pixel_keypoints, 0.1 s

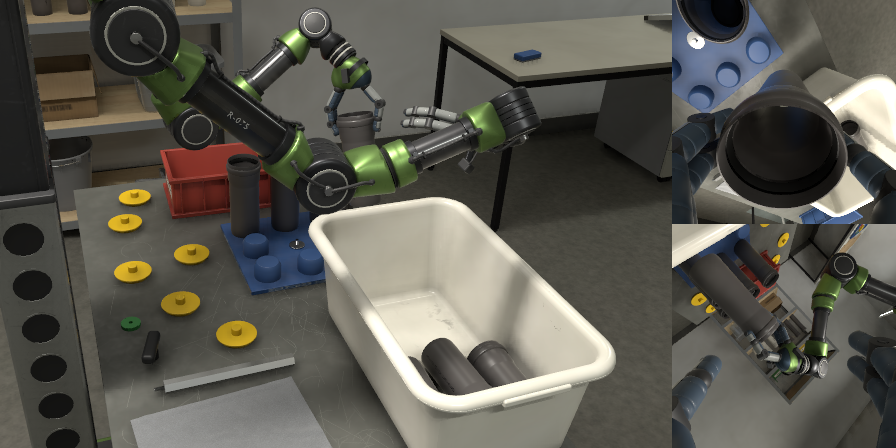R 179 -181 1483, -74 -8 67, -62 -31 -72, 108, tips 0 -63 146, 12 62 146, -12 62 147. L 47 -219 1703, 12 96 25, 92 -1 -38, 75, tips 0 46 145, 12 -46 147, -12 -46 147. Base. Camera 1038, 4 -86 -50

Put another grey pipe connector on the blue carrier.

R642386493608391494579343498t500499500i500500500m500499500 L519317511537396525503392517t500471495i500525497m500525497 B500500500
